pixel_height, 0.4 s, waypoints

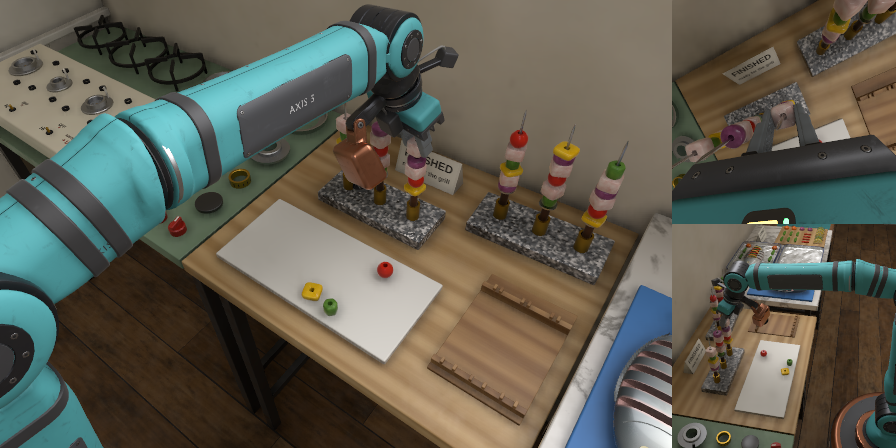R 104 537 682, 27 93 23, 65 0 -76, 28. Camera 737, -4 73 69, 100 6 0

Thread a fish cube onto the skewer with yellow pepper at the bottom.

R415148188500500500520
